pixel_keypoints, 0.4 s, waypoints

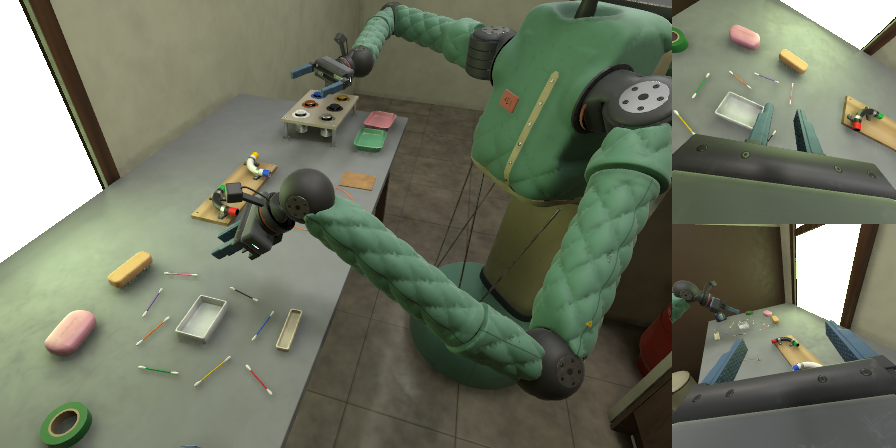R -73 -388 1034, -69 50 -52, -72 -56 42, 110. L -209 38 695, -79 39 48, 7 -71 70, 30. Camera 619, 2 -77 -63

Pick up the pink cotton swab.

R503270500489303500457275500 L386495611358529603352550614
